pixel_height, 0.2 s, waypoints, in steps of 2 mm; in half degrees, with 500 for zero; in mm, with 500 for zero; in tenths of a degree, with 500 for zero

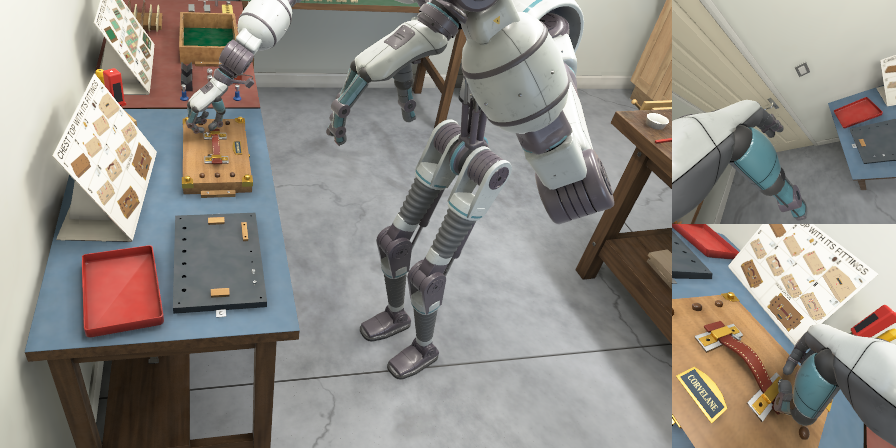R -313 1045 1667, 0 100 -1, -85 0 -52, 3, tips 24 41 133, 26 75 136, 9 55 92. L 112 491 859, 0 100 0, 86 0 51, 119, tips 21 14 152, 30 -130 154, 6 -130 154. Base. Camera 1906, 6 64 77, 99 -10 0

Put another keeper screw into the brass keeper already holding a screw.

R206127445500502501503t500498500i500502500m500500500 L373120707500500500500 B499500500
